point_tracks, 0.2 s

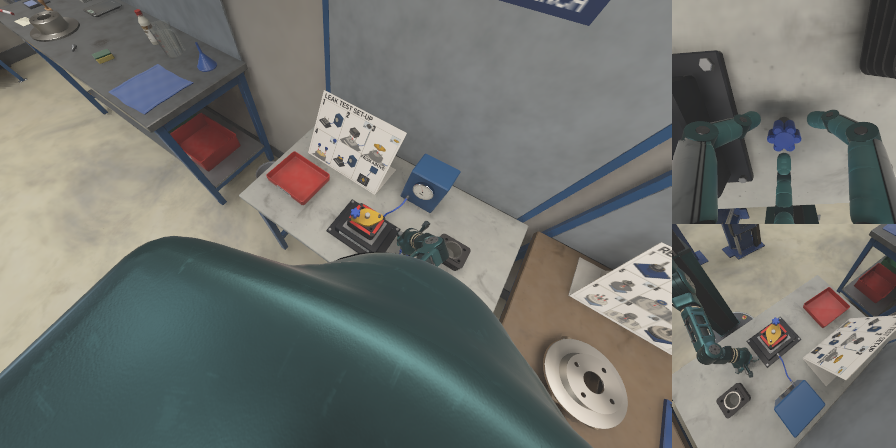R 276 116 909, 1 43 90, 33 85 -40, 63, tips 0 -40 152, 34 20 152, -34 20 152. Base. Camera 903, 0 -43 -90
0: (411.9, 241.0, 0.800)
1: (398.4, 242.4, 0.926)
2: (407.7, 260.8, 0.892)
3: (0.000, -0.040, 0.152)
4: (0.034, 0.020, 0.152)
5: (-0.034, 0.020, 0.152)
base: (0.000, 0.000, 0.000)

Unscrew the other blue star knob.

0: (411.9, 240.9, 0.800)
1: (398.2, 241.9, 0.927)
2: (408.0, 261.3, 0.891)
3: (0.000, -0.042, 0.152)
4: (0.037, 0.022, 0.152)
5: (-0.036, 0.021, 0.152)
